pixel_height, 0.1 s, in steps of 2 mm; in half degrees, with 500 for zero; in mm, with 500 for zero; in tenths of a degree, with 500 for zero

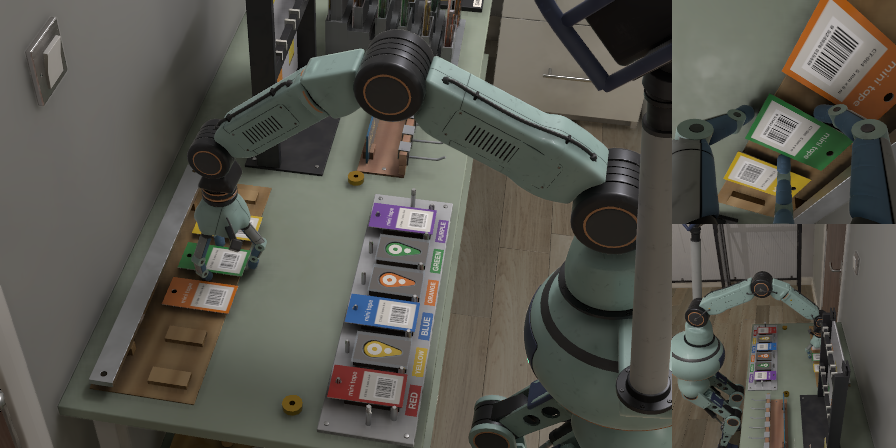R -198 1302 1299, 0 100 1, -98 0 18, 75, tips 0 -45 147, 40 23 147, -40 23 147. Base. Camera 2121, 0 68 73, 100 0 0

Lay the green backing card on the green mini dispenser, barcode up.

R226256411500500500499t500500500i499500500m501500500 B500500500
